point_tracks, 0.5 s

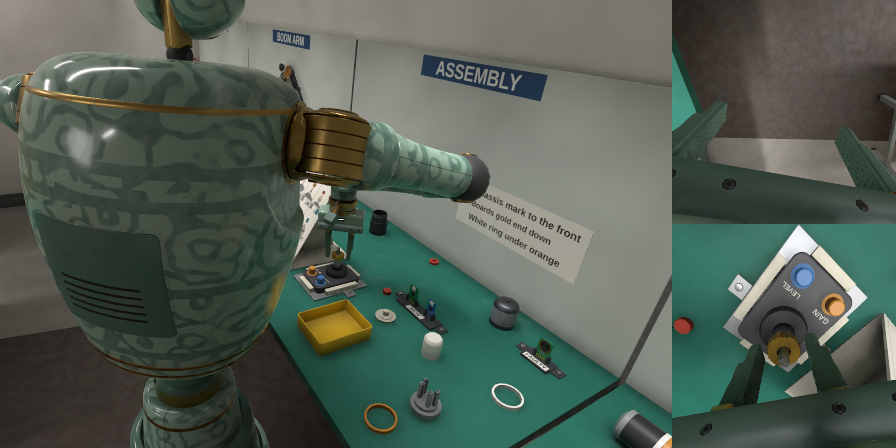R 6 74 1083, -8 89 44, -99 -12 7, 42. L -558 -123 1167, -8 90 44, -98 0 -19, 110. Base. Camera 623, 8 -90 -44
0: (341.2, 209.2, 1.030)
1: (349.3, 253.4, 1.081)
2: (325.3, 250.4, 1.085)
10: (126.7, 135.5, 1.114)
11: (106.9, 178.0, 1.154)
12: (157.6, 178.8, 1.179)
base: (0.000, 0.000, 0.000)

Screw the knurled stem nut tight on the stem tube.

0: (341.1, 209.1, 1.030)
1: (344.1, 247.4, 1.106)
2: (330.2, 256.4, 1.060)
10: (126.6, 135.4, 1.114)
11: (106.8, 178.0, 1.154)
12: (157.5, 178.7, 1.179)
